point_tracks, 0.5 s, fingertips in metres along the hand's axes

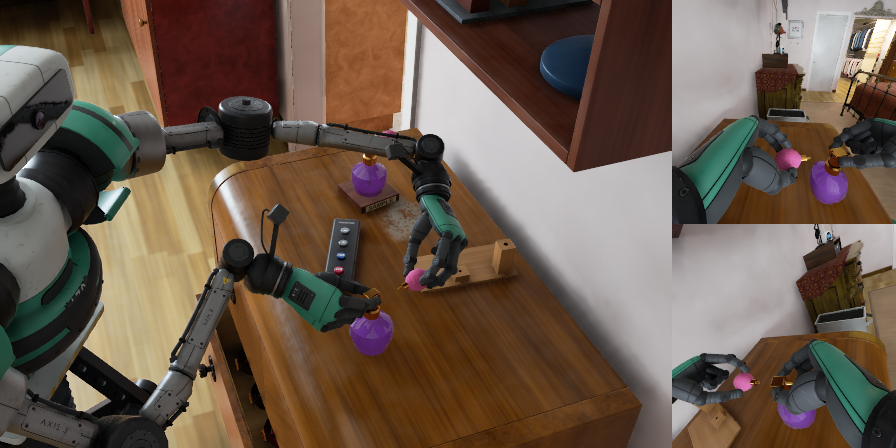R 53 118 1306, 78 9 61, 48 53 -69, 5, tips 16 33 124, 18 60 126, 6 45 63, -10 43 56, -22 42 51. L 138 83 1343, -41 91 2, -62 -30 72, 28, tips 15 -26 124, 24 -68 125, 6 -70 125, -10 -43 56, -22 -42 51. Base. Camera 1020, 0 -78 -63
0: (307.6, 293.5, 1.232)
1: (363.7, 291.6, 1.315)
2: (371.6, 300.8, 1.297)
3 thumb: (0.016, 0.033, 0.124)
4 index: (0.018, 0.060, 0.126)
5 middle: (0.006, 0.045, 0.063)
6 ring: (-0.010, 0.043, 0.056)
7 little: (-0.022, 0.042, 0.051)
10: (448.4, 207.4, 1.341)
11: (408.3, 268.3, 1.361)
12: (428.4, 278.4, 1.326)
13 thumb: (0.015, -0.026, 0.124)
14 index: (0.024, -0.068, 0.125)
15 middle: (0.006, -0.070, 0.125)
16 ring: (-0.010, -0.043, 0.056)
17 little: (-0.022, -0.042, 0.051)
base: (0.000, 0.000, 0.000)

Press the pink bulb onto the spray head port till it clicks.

0: (306.8, 292.8, 1.232)
1: (363.8, 291.7, 1.312)
2: (370.1, 299.1, 1.298)
3 thumb: (0.020, 0.052, 0.117)
4 index: (0.019, 0.040, 0.118)
10: (440.1, 211.9, 1.331)
11: (401.1, 273.9, 1.345)
12: (414.6, 281.1, 1.320)
13 thumb: (0.016, -0.046, 0.118)
14 index: (0.023, -0.059, 0.123)
15 middle: (0.005, -0.059, 0.122)
16 ring: (-0.010, -0.044, 0.056)
17 little: (-0.021, -0.042, 0.051)
